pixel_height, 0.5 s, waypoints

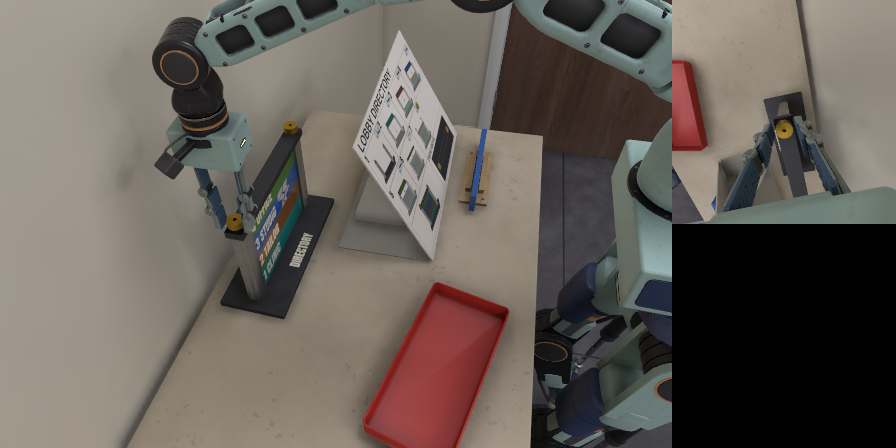R -202 584 585, 0 100 0, -97 0 24, 37. Base. Camera 812, -5 72 69, 100 7 0

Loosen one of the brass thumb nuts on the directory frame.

R232216229500631500500
